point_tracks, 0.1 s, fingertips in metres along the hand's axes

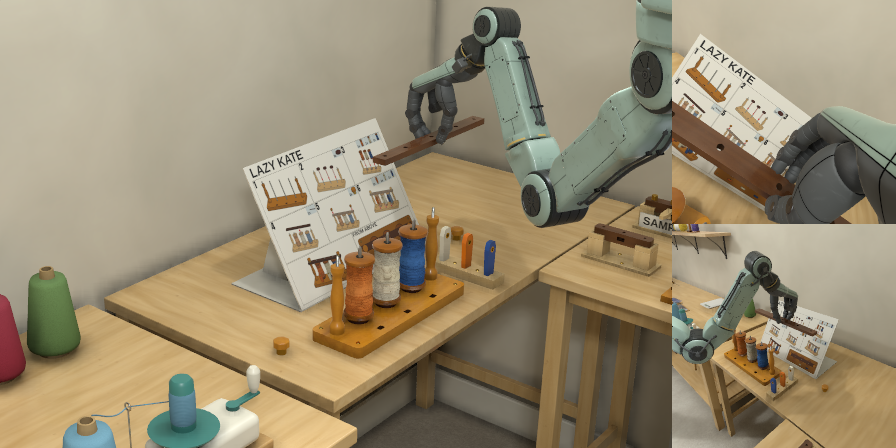R 189 -181 2202, -1 92 39, -76 -26 60, 25, tips 19 33 149, 30 77 150, 8 77 150, -14 51 68. Base. Camera 1013, 1 -92 -39
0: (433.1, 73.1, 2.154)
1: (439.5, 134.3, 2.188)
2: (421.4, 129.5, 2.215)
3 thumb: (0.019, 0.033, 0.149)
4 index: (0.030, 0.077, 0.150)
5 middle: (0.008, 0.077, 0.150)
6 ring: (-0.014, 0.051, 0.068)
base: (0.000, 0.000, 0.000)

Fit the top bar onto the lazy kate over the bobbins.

0: (430.7, 76.9, 2.148)
1: (434.2, 137.4, 2.187)
2: (422.1, 134.1, 2.204)
3 thumb: (0.021, 0.053, 0.143)
4 index: (0.029, 0.066, 0.147)
5 middle: (0.008, 0.069, 0.146)
